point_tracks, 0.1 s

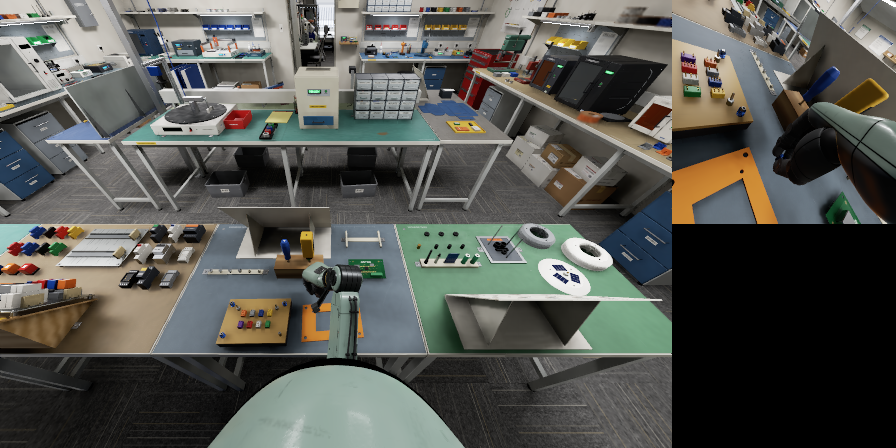R -73 244 810, -2 69 72, -66 -55 51, 4, tips 19 44 149, 31 65 150, 8 69 150, -14 52 68. Base. Head 0 45. Camera 811, 0 -71 -71
0: (313.0, 272.8, 0.723)
1: (316.8, 292.8, 0.803)
2: (312.8, 288.1, 0.816)
3: (0.019, 0.044, 0.149)
4: (0.031, 0.065, 0.150)
5: (0.008, 0.069, 0.150)
6: (-0.014, 0.052, 0.068)
base: (0.000, 0.000, 0.000)
head: (0.001, 0.785)

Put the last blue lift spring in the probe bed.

0: (309.3, 278.8, 0.725)
1: (312.7, 297.9, 0.806)
2: (309.4, 294.0, 0.816)
3: (0.020, 0.051, 0.147)
4: (0.030, 0.061, 0.148)
5: (0.008, 0.065, 0.148)
6: (-0.014, 0.051, 0.068)
head: (0.001, 0.787)
